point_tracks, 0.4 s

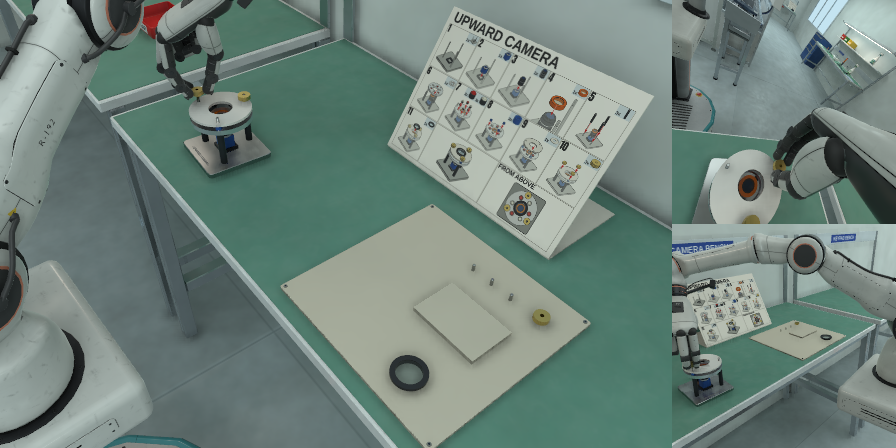R -275 -273 1159, 1 73 68, -99 8 -8, 16, tips 22 46 177, 34 83 178, 8 85 178, -15 60 81, -31 58 74. Camera 720, 0 -73 -68
0: (184.6, 26.2, 1.077)
1: (204.8, 84.2, 1.160)
2: (186.1, 85.3, 1.157)
3: (0.022, 0.046, 0.177)
4: (0.034, 0.083, 0.178)
5: (0.008, 0.085, 0.178)
6: (-0.015, 0.060, 0.081)
7: (-0.031, 0.058, 0.074)

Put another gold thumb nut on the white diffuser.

0: (184.9, 29.0, 1.081)
1: (201.3, 86.8, 1.163)
2: (190.2, 87.5, 1.161)
3: (0.023, 0.053, 0.175)
4: (0.033, 0.080, 0.177)
5: (0.008, 0.081, 0.177)
6: (-0.014, 0.059, 0.081)
7: (-0.030, 0.058, 0.075)
